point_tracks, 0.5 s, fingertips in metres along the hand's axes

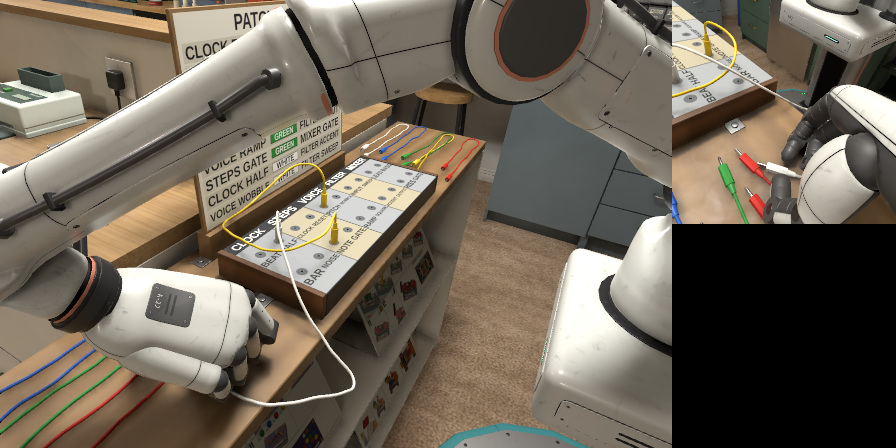R -145 151 553, -6 56 83, 100 5 4, 7, tips 25 47 154, 25 88 157, 9 62 105, -14 57 94, -31 55 84. Base. Camera 421, 6 -86 -51
0: (199.1, 306.5, 0.453)
1: (206.3, 345.7, 0.552)
2: (228.3, 346.7, 0.553)
3 thumb: (0.025, 0.047, 0.154)
4 index: (0.025, 0.088, 0.157)
5 middle: (0.009, 0.062, 0.105)
6 ring: (-0.014, 0.057, 0.094)
7 little: (-0.031, 0.055, 0.084)
base: (0.000, 0.000, 0.000)

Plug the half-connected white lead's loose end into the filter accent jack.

0: (199.4, 307.6, 0.455)
1: (209.5, 346.6, 0.554)
2: (226.2, 347.3, 0.554)
3 thumb: (0.024, 0.051, 0.155)
4 index: (0.025, 0.081, 0.157)
7 little: (-0.030, 0.055, 0.084)
